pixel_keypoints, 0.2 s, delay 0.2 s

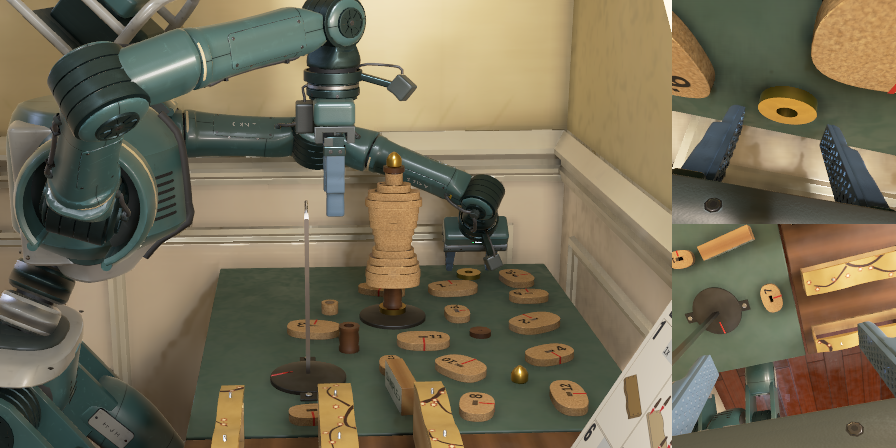R -3 -37 1336, 0 96 27, 4 27 -96, 110. L 244 72 2015, -1 56 83, -100 1 -3, 60. Base. Camera 644, 0 -96 -27

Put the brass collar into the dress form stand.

R496308500 L638509501 B500500500
